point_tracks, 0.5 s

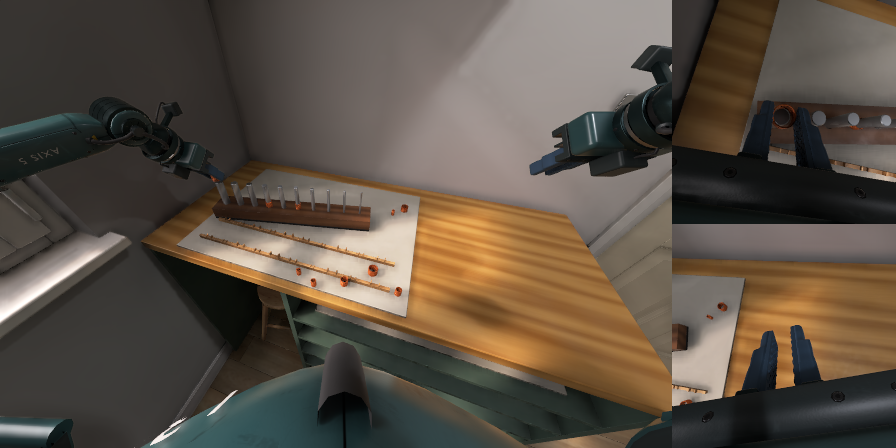R 360 -97 385, 2 14 99, 100 1 -2, 15. L -308 -125 564, 18 19 96, 96 19 -22, 21. Base. Head 1 42. Camera 417, 0 -74 -67
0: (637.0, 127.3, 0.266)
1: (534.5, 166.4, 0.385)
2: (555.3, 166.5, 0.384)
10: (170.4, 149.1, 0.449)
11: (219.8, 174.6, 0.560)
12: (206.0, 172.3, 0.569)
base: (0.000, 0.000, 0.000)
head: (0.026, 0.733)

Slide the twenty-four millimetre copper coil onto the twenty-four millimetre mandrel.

0: (637.6, 127.2, 0.265)
1: (534.8, 166.3, 0.385)
2: (555.6, 166.5, 0.384)
10: (174.3, 154.3, 0.458)
11: (218.5, 177.6, 0.572)
12: (211.9, 176.5, 0.576)
